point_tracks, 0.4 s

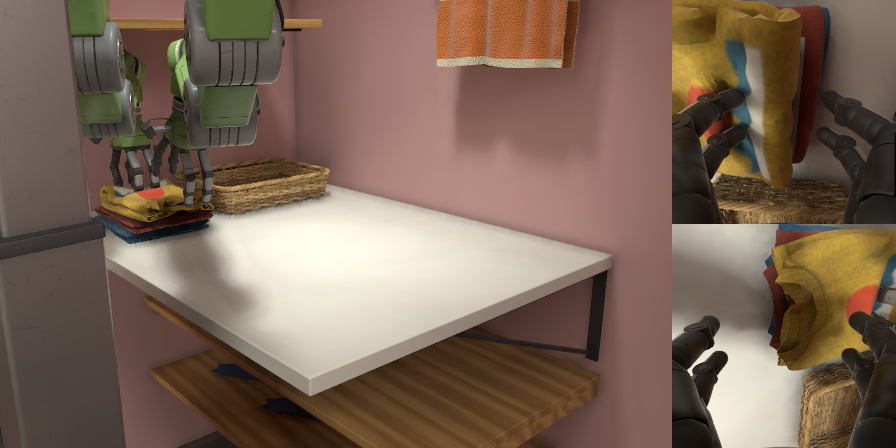R -304 -79 1333, -21 84 50, -63 -50 59, 110, tips 18 -62 147, 18 63 147, -18 63 147, -18 -63 147. L -434 -75 1481, 5 97 23, -67 -14 73, 64, tips 18 39 146, 18 -41 146, -18 -43 146, -18 40 146. Base. Camera 1193, -1 -96 -27
0: (185.7, 126.6, 1.273)
1: (196.6, 198.6, 1.294)
2: (163.8, 167.6, 1.371)
3: (0.018, -0.062, 0.147)
4: (0.018, 0.063, 0.147)
5: (-0.018, 0.063, 0.147)
6: (-0.018, -0.063, 0.147)
10: (128.6, 133.2, 1.453)
11: (126.6, 186.5, 1.511)
12: (144.1, 190.6, 1.450)
13: (0.018, 0.039, 0.146)
14: (0.018, -0.041, 0.146)
15: (-0.018, -0.043, 0.146)
16: (-0.018, 0.040, 0.146)
base: (0.000, 0.000, 0.000)

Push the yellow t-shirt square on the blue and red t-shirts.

0: (202.5, 114.7, 1.234)
1: (217.1, 191.2, 1.246)
2: (177.5, 157.9, 1.335)
3: (0.018, -0.075, 0.147)
4: (0.018, 0.074, 0.147)
5: (-0.018, 0.074, 0.147)
6: (-0.018, -0.074, 0.147)
10: (127.3, 131.9, 1.456)
11: (125.5, 185.1, 1.514)
12: (142.5, 189.1, 1.455)
13: (0.018, 0.039, 0.147)
14: (0.018, -0.038, 0.147)
15: (-0.018, -0.039, 0.147)
16: (-0.018, 0.039, 0.147)
